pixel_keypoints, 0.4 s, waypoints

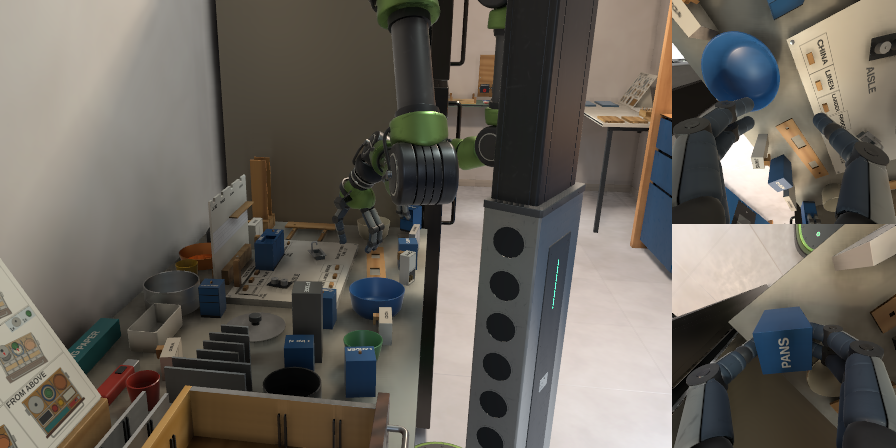R 234 -38 1851, 0 95 32, -65 25 -72, 44, tips 0 -30 145, 12 31 146, -12 31 146. L 49 42 1404, 1 95 32, -78 -20 60, 65, tips 0 42 146, 12 -41 147, -12 -41 147. Base. Camera 640, 0 -95 -32

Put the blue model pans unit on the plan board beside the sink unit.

R571400484573455482566460487t500521494i500482495m500481495 L520452500505518502535531499t500500500 B500500500
